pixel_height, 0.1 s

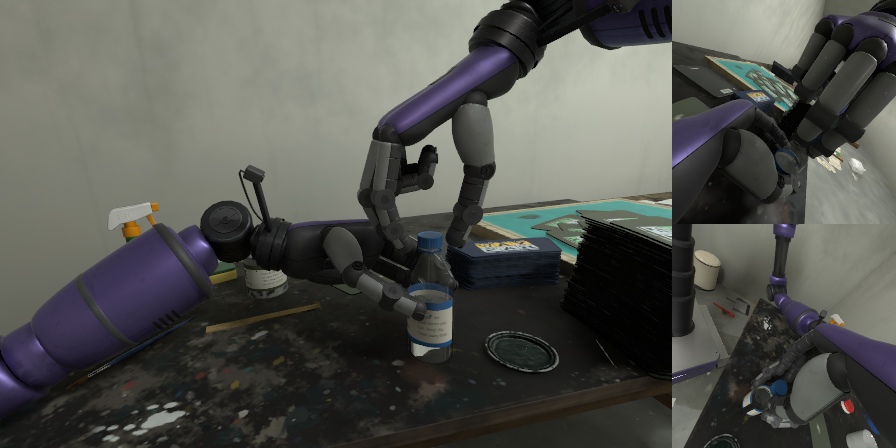R 120 140 454, 0 100 0, -100 0 4, 48, tips 26 45 218, 41 119 219, 11 119 220, -17 72 113, -37 69 102. L 120 237 460, 66 38 -65, -70 0 -71, 55, tips 26 -41 217, 36 -122 219, 7 -122 219, -22 -118 212, -48 -122 191. Camera 338, -2 26 97, 100 6 0

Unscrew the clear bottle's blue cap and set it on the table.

R427231198500500500501t500500500i500500500m499501500r499499502l501500502 L426292101500500500485t500476495i500513497m500507498r500501500l500500500
